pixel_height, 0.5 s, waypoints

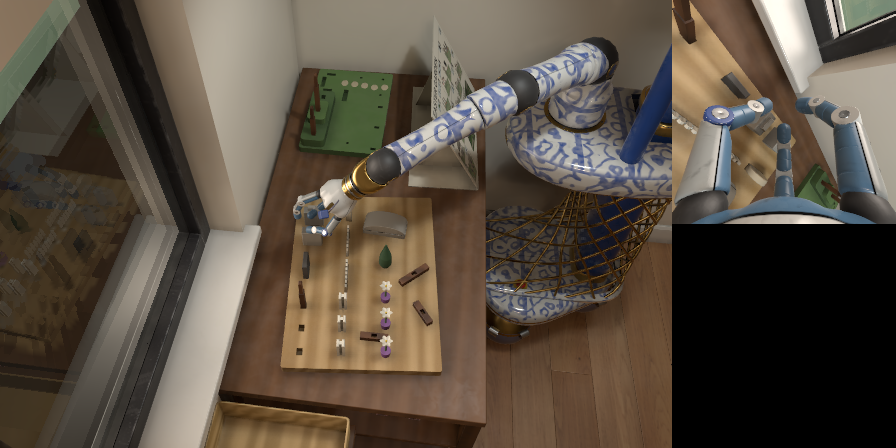R -107 1126 876, -69 72 2, -32 -34 88, 31, tips 0 -24 146, 21 12 146, -20 12 146. Base. Camera 1299, -3 79 61, 100 4 0

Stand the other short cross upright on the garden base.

R307218172500500500501t500499500i500501500m500500500 B498550500
